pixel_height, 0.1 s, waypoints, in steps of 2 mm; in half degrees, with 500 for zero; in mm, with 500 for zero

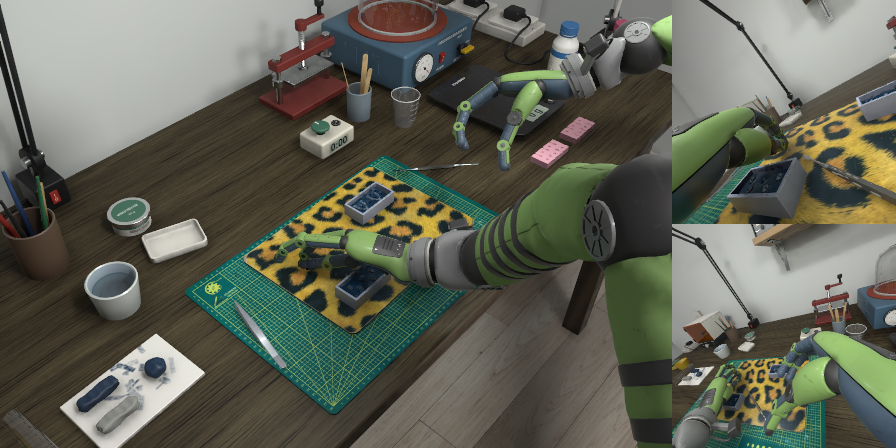R 209 583 799, -53 64 -55, -72 0 69, 59, tips 15 4 146, 23 78 144, 6 78 144. L -16 733 675, -55 82 15, 79 57 -22, 12, tips 23 -83 134, 23 -91 144, 5 -128 143. Camera 1475, -1 67 74, 100 1 0

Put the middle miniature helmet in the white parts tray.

R484149446500500499499t500500500i500500499m500500500 L331284371500499501499t499503502i500502500m500500500
